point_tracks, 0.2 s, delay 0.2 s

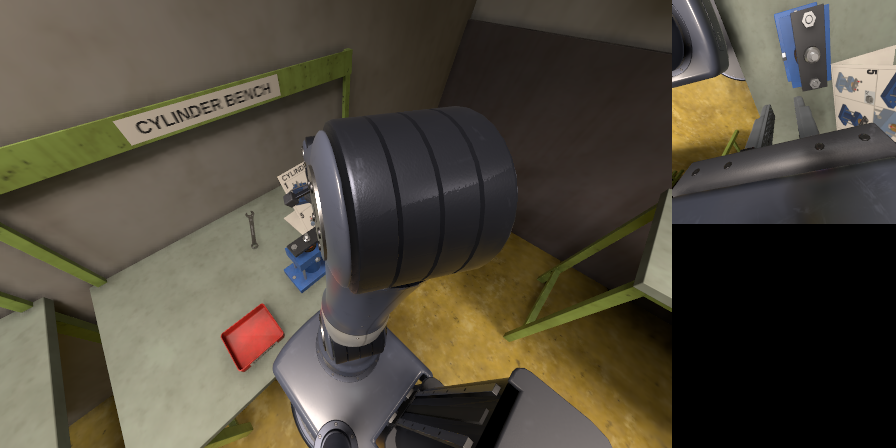R -24 -1 620, 1 62 79, -72 -54 44, 29. Base. Camera 780, 0 -62 -78
0: (323.9, 190.8, 0.526)
1: (332.4, 227.4, 0.610)
2: (320.1, 217.9, 0.631)
base: (0.000, 0.000, 0.000)

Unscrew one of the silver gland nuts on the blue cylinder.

0: (293.2, 201.8, 0.536)
1: (302.1, 238.0, 0.617)
2: (296.9, 225.1, 0.644)
